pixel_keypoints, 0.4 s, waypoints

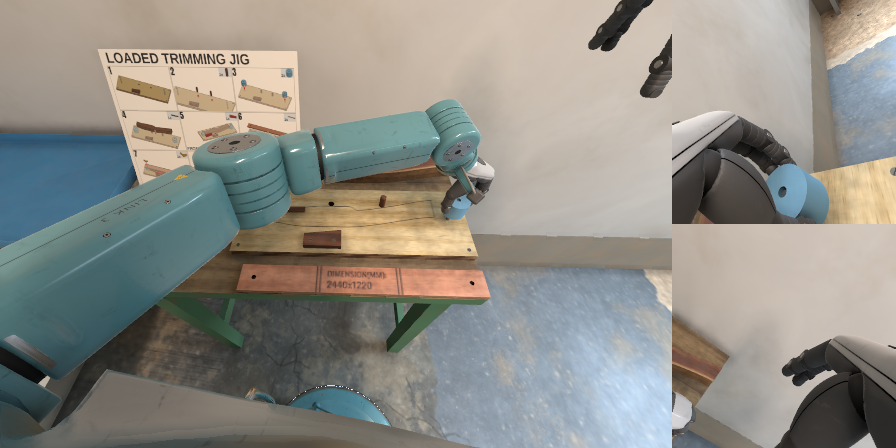R 334 -188 297, 0 58 82, 17 -80 57, 96, tips 15 -12 123, 24 105 124, 6 106 125. L 257 -44 547, 1 58 81, -88 39 -27, 43, tips 15 -16 124, 24 -73 125, 6 -74 125. Base. Camera 489, 0 -58 -82

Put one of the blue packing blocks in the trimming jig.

R895083498t500500500i500500500m500500500 L639416545607485542624472533t502479496i499511498m500508498 B500500500
